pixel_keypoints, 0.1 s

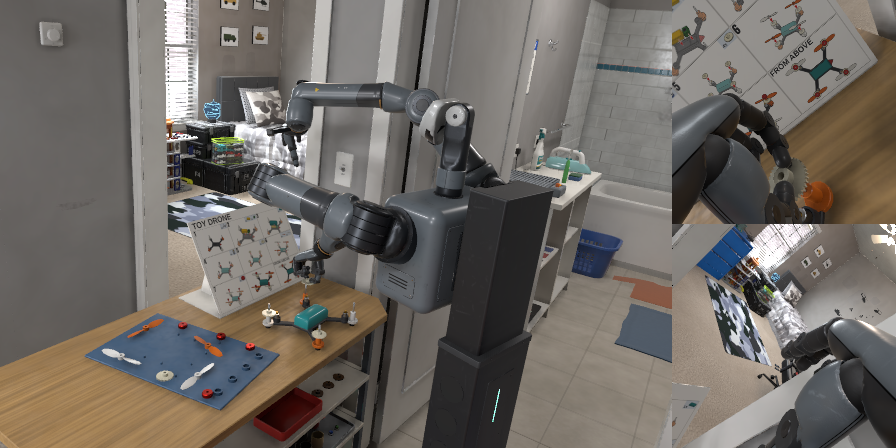R -139 -228 1746, 3 73 69, -26 -66 71, 96, tips 17 -13 122, 29 106 123, 6 107 125, -18 107 121. L -90 181 1745, -11 94 33, 80 28 -54, 4, tips 17 -31 108, 25 -58 109, 6 -44 67, -13 -41 60. Base. Camera 828, 8 -94 -32

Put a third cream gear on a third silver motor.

R452343500t500500500i500500500m500500500r500500500 L473533501472586502468585499t501497499i500503499m500500500r500500500 B500500500
